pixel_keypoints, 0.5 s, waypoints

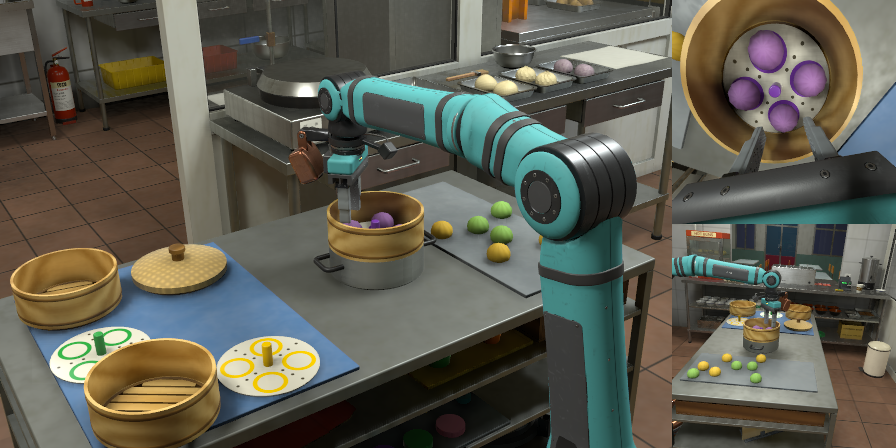R 27 -27 1537, 4 91 42, -30 41 -86, 53. Base. Camera 736, -4 -91 -42

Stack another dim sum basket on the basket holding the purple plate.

R482362439491447440480467442
